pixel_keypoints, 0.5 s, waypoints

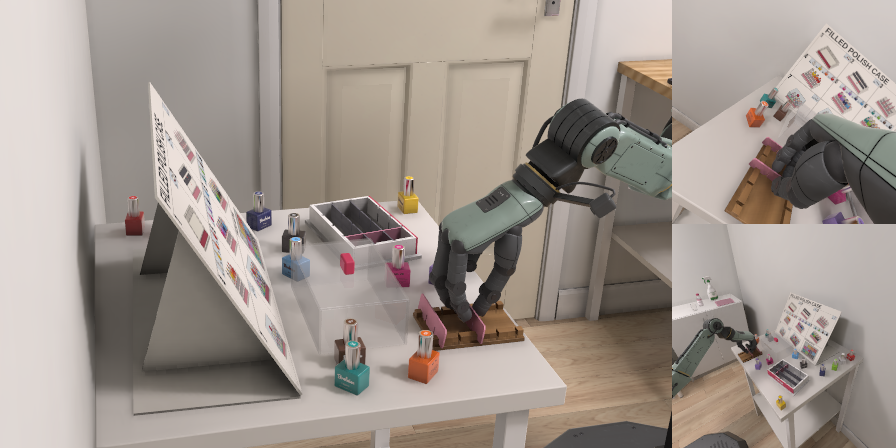R 177 105 1202, -9 91 40, -97 1 -24, 5, tips 19 44 149, 31 68 150, 8 67 150, -13 48 80. Base. Camera 632, 2 -91 -42

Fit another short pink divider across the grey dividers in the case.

R651493501644617501629618501t501510498i499493499m500493498r500500497 B500500500
